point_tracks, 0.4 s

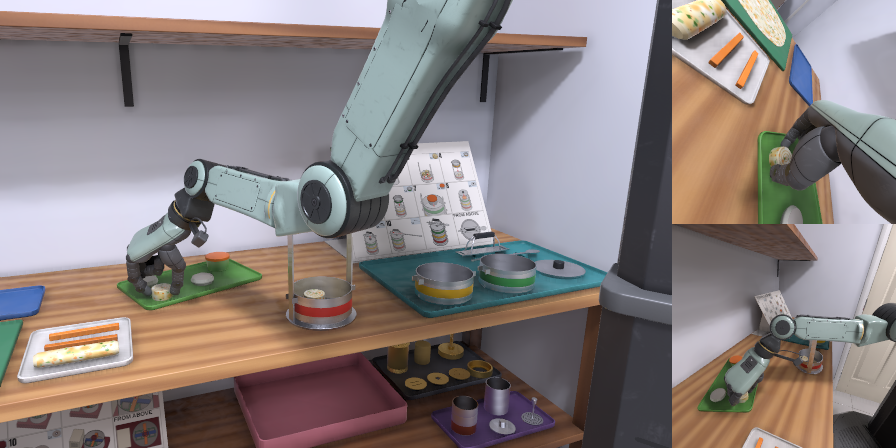R -350 128 1069, 0 82 57, -100 4 -6, 18, tips 19 31 149, 20 83 150, 9 52 83, -13 48 74. Base. Camera 433, 1 -97 -26
0: (148.1, 238.8, 1.000)
1: (169.6, 286.6, 1.070)
2: (150.4, 287.5, 1.068)
3: (0.019, 0.031, 0.149)
4: (0.020, 0.083, 0.150)
5: (0.009, 0.052, 0.083)
6: (-0.013, 0.048, 0.074)
base: (0.000, 0.000, 0.000)

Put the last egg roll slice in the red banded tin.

0: (149.2, 226.6, 0.998)
1: (167.0, 275.9, 1.066)
2: (155.5, 276.3, 1.065)
3: (0.020, 0.036, 0.148)
4: (0.021, 0.078, 0.149)
5: (0.009, 0.053, 0.081)
6: (-0.013, 0.050, 0.071)
